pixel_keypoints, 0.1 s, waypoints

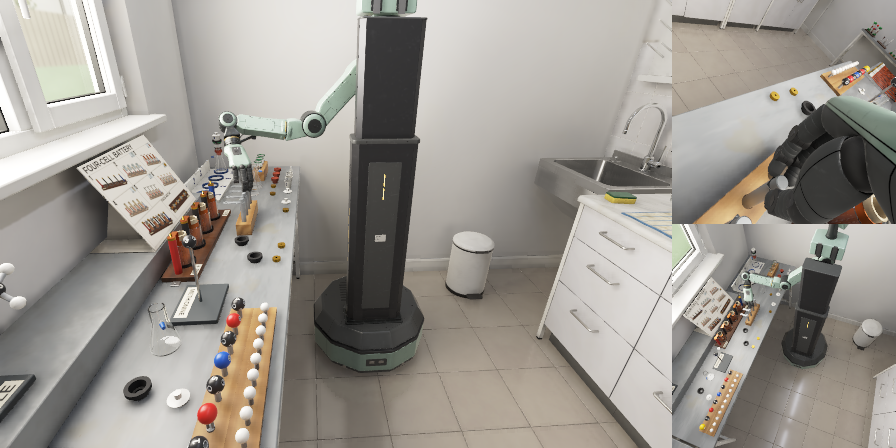R -362 -151 1418, -1 90 44, 43 40 -81, 14, tips 20 39 149, 31 71 150, 8 72 150, -13 48 80. Base. Camera 627, 1 -90 -44

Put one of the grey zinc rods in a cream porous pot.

R406399500408442496410443504t500506500i500495500m500496499r500500500
